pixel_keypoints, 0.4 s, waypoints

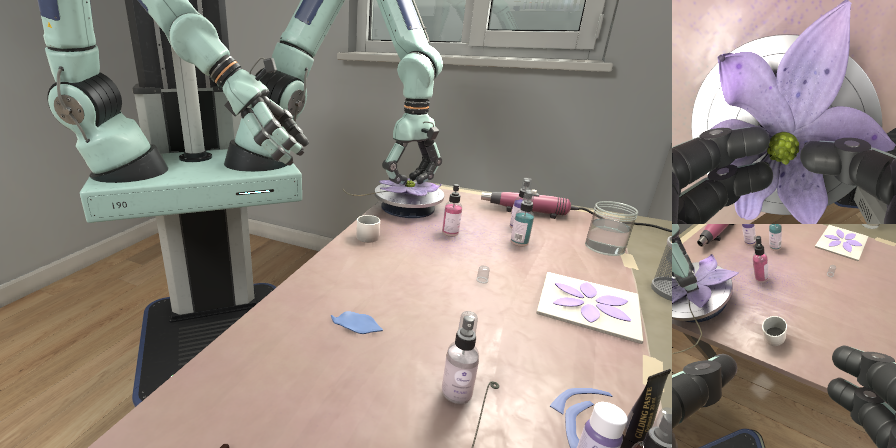R -84 -163 889, 68 70 22, -12 40 -91, 79, tips 0 -52 176, 15 50 178, -15 50 178. L 192 -109 1120, -1 91 41, -88 19 -44, 22, tips 0 24 159, 15 -20 161, -15 -20 161. Camera 1180, 1 -91 -41

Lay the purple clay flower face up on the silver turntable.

R416314500463372503453390497t500500500i500500500m500501500 L578355492562427486584422498t500516507i500483504m500482504
